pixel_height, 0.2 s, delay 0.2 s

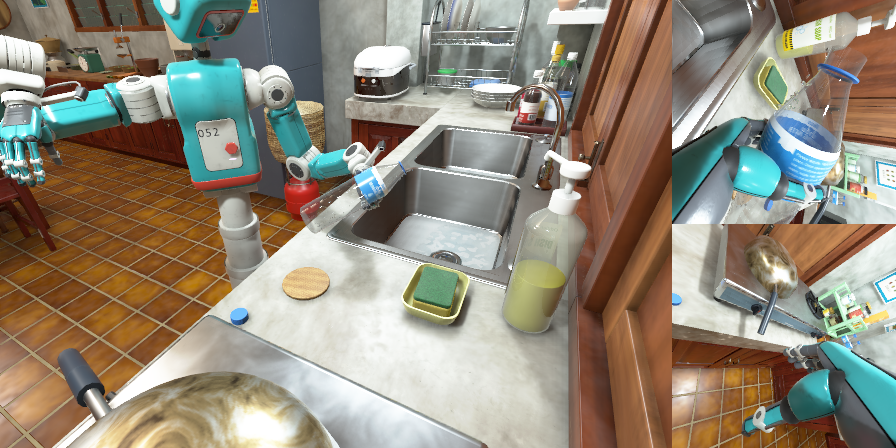R -438 189 489, 0 100 0, 27 0 -96, 63, tips 10 -8 81, 14 69 82, 3 70 83, -8 70 80, -19 69 68. L 52 313 646, -28 -37 -89, -50 -73 46, 58, tips 12 4 82, 13 -64 82, 2 -64 83, -9 -65 80, -19 -62 71. Camera 470, -2 52 85, 100 4 0

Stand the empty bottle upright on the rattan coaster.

R047169281500500500500 L349187173500506465485t499469499i500520500m500511499r500504500l501502501
